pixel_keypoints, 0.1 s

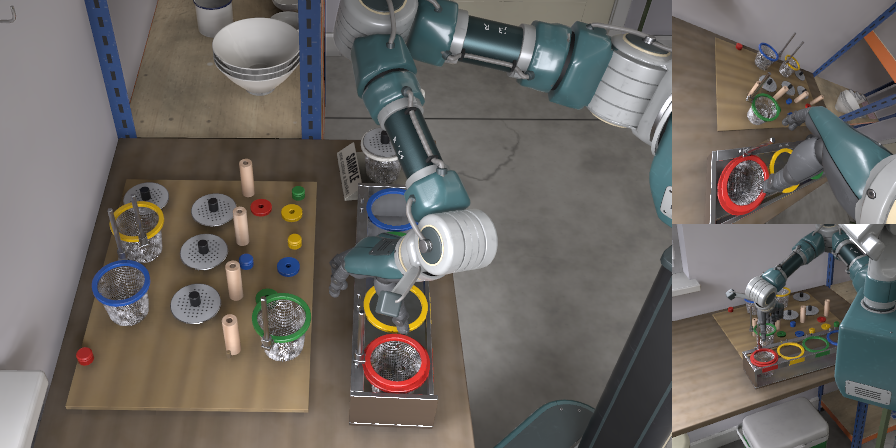R 46 110 1099, 1 66 75, -78 -46 42, 93, tips 15 -7 124, 24 101 125, 7 100 125, -10 40 65, -22 39 58. Base. Camera 1047, 1 -68 -73

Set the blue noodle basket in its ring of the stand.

R495502515534611519460561512t500500500i500501500m500500500r500500500l500500500 B500500500
